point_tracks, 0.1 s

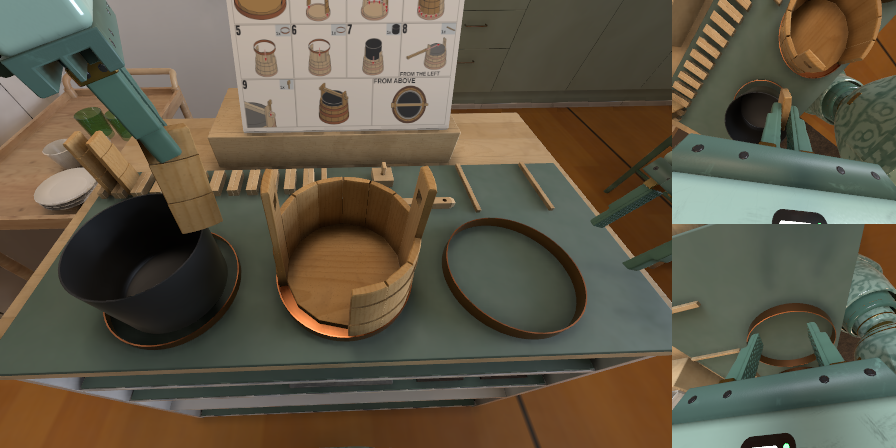R 385 21 378, -33 60 73, 4 78 -62, 60. L -153 -73 243, 16 56 81, 49 67 -56, 9. Base. Camera 413, 0 -62 -78
0: (743.9, 174.8, 0.291)
1: (601.1, 216.2, 0.403)
2: (640.9, 264.7, 0.354)
10: (6.0, -46.2, 0.146)
11: (161.8, 147.8, 0.235)
12: (157.3, 131.0, 0.252)
base: (0.000, 0.000, 0.000)

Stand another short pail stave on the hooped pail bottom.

0: (743.9, 174.8, 0.291)
1: (601.1, 216.1, 0.403)
2: (640.8, 264.6, 0.354)
10: (44.9, 0.3, 0.129)
11: (195.6, 193.9, 0.215)
12: (197.0, 177.5, 0.227)
